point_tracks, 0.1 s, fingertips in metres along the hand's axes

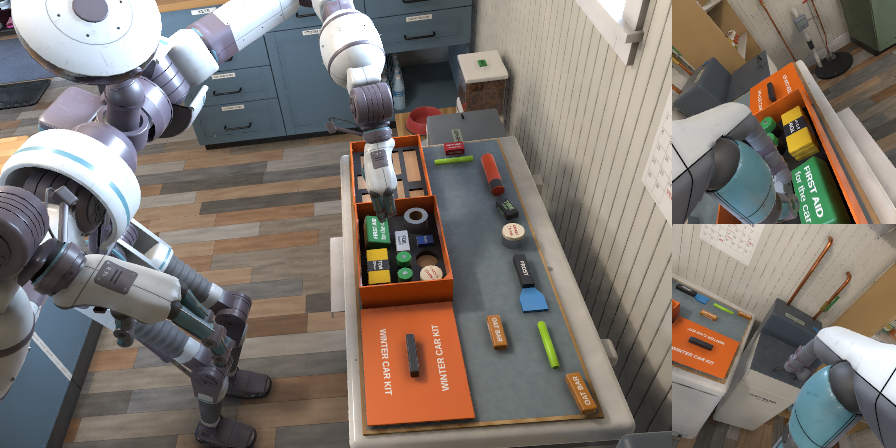R -219 157 749, 13 72 69, 97 4 -23, 119, tips 21 -14 152, 30 130 154, 6 130 155. L 108 -29 1320, 15 70 70, -15 -68 72, 6, tips 22 -37 153, 25 -71 155, 9 -54 93. Base. Camera 1018, -13 -71 -69
0: (137.8, 282.7, 0.666)
1: (124.9, 336.1, 0.764)
2: (219.4, 345.1, 0.733)
3 thumb: (0.021, -0.014, 0.152)
4 index: (0.030, 0.130, 0.154)
5 middle: (0.006, 0.130, 0.155)
10: (375.7, 171.5, 1.237)
11: (379.7, 206.9, 1.329)
12: (381.9, 214.2, 1.311)
13 thumb: (0.022, -0.037, 0.153)
14 index: (0.025, -0.071, 0.155)
15 middle: (0.009, -0.054, 0.093)
base: (0.000, 0.000, 0.000)

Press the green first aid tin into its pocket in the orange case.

0: (137.5, 282.8, 0.666)
1: (124.7, 336.2, 0.764)
2: (219.2, 345.2, 0.733)
10: (373.9, 172.5, 1.237)
11: (377.2, 208.8, 1.327)
12: (378.3, 214.6, 1.313)
13 thumb: (0.022, -0.042, 0.153)
14 index: (0.025, -0.065, 0.155)
